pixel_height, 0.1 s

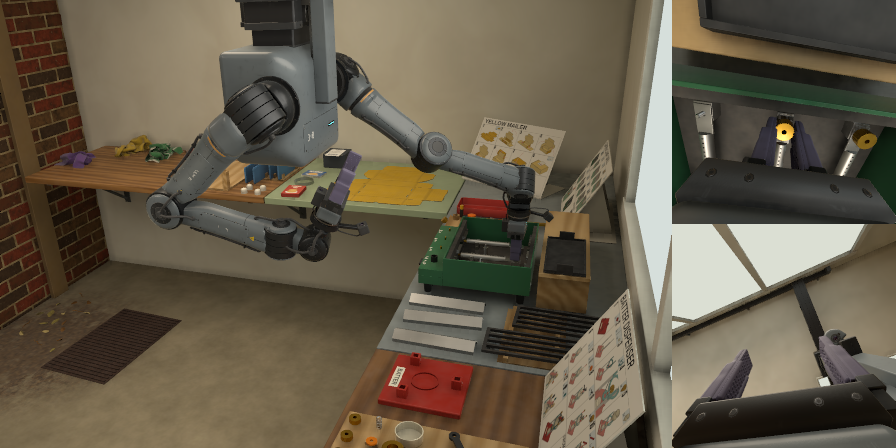R 13 389 1272, 43 -89 -14, 17 -7 98, 94. L 523 849 1765, 0 100 0, -38 0 -93, 23. Base. Camera 932, -2 38 93, 100 5 0

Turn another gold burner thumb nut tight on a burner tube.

L515254083500537500490
